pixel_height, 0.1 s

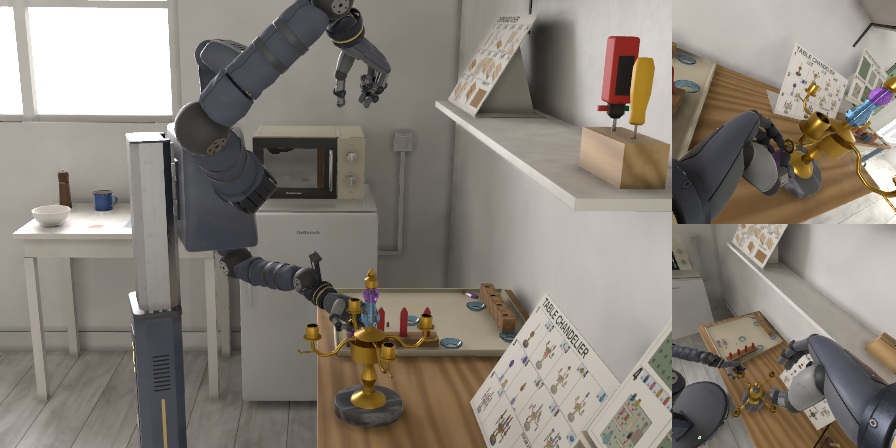R 34 143 1410, -19 94 28, 83 0 56, 38, tips 15 21 124, 24 73 125, 7 73 125, -10 40 66, -22 39 59. L 48 702 1628, 5 38 -92, -100 0 -5, 0, tips 18 -35 107, 18 -56 108, 7 -43 67, -10 -41 60, -22 -40 54. Base. Camera 829, 0 26 97, 100 -1 0

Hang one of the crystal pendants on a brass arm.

R353098686500500500501t500500500i500500500r500500500l500500500 L353331127500500500499t499500500i500501500m500500500r500500500l501500500 B500500500
